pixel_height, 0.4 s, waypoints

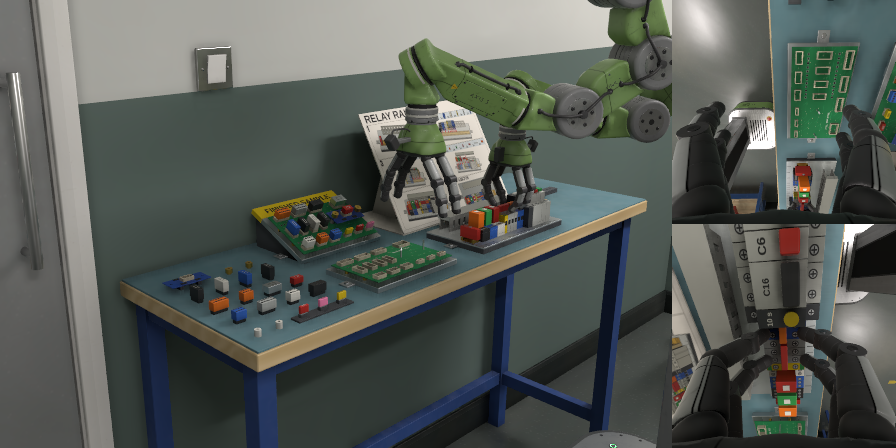R 387 468 1691, -2 100 1, 66 2 -75, 29, tips 18 -22 147, 18 23 147, -18 27 147, -18 -22 147. L 154 382 1396, 0 100 0, -66 0 75, 126, tips 18 74 147, 18 -74 147, -18 -74 147, -18 74 147. Base. Camera 545, 0 29 96, 100 1 0

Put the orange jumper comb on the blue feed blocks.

R512183115500500500549t500475500i500526500m500523500r500474500 L418200163 B500500500
